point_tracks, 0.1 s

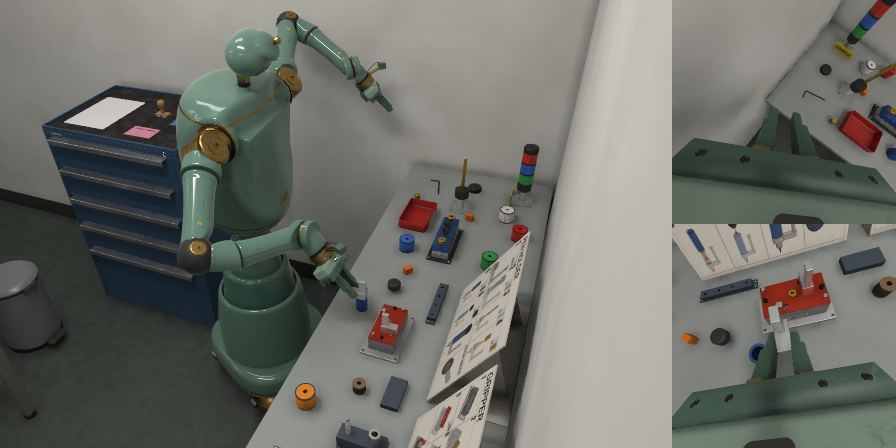R 51 182 1522, 64 74 21, -39 55 -74, 19. L 198 -439 2084, 68 58 45, 5 58 -82, 19. Base. Camera 1157, -4 -81 -59
0: (325.2, 257.7, 1.497)
1: (356.0, 284.8, 1.537)
2: (350.8, 294.0, 1.508)
10: (366.8, 84.0, 2.030)
11: (388.3, 108.2, 2.068)
12: (387.0, 104.1, 2.099)
base: (0.000, 0.000, 0.000)

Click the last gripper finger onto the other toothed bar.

0: (325.2, 260.8, 1.503)
1: (354.6, 289.8, 1.536)
2: (352.0, 294.6, 1.521)
10: (366.8, 84.0, 2.030)
11: (388.3, 108.2, 2.068)
12: (387.0, 104.1, 2.100)
